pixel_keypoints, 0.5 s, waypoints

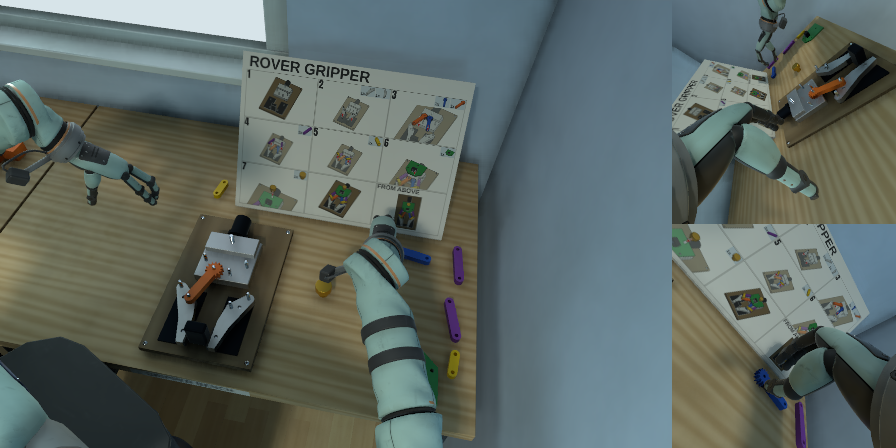R 82 39 887, 13 37 92, 17 -92 35, 25, tips 13 20 105, 17 58 105, 3 58 105. L -359 -41 845, -4 62 78, -100 4 -7, 81, tips 13 10 103, 18 -89 104, 3 -90 105. Base. Camera 785, 4 -63 -78

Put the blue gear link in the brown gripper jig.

R570491518569543518575514513t500500500i500500500m500500500 L264383500t500500500i500500500m500500500 B500500500
